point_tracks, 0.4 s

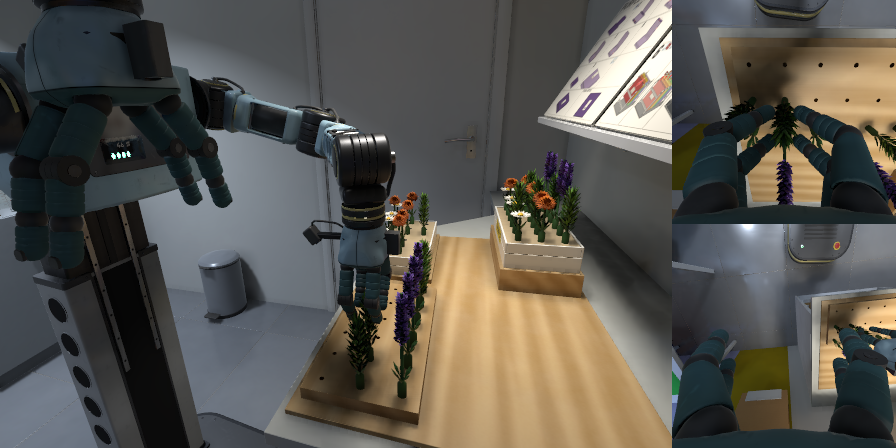R -149 -9 268, 6 95 32, 42 -31 85, 112, tips 19 -66 131, 19 66 131, -19 66 131, -19 -66 131. L 47 125 524, 7 95 32, 33 -32 89, 18, tips 18 17 130, 19 -17 130, -19 -16 130, -19 18 130. Base. Camera 413, -6 -95 -32
0: (98.9, 37.5, 0.230)
1: (45.8, 242.1, 0.212)
2: (204.9, 191.3, 0.324)
3: (0.019, -0.066, 0.131)
4: (0.019, 0.066, 0.131)
5: (-0.019, 0.066, 0.131)
6: (-0.019, -0.066, 0.131)
10: (363.2, 231.2, 0.486)
11: (369.6, 299.6, 0.541)
12: (363.2, 313.1, 0.507)
13: (0.018, 0.017, 0.130)
14: (0.019, -0.017, 0.130)
15: (-0.019, -0.016, 0.130)
16: (-0.019, 0.018, 0.130)
base: (0.000, 0.000, 0.000)

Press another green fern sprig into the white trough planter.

0: (98.9, 37.5, 0.230)
1: (45.6, 242.0, 0.212)
2: (204.8, 191.3, 0.324)
10: (363.2, 219.8, 0.482)
11: (368.4, 292.3, 0.530)
12: (364.4, 300.2, 0.509)
13: (0.018, 0.013, 0.129)
14: (0.019, -0.011, 0.128)
15: (-0.019, -0.009, 0.128)
16: (-0.019, 0.011, 0.128)
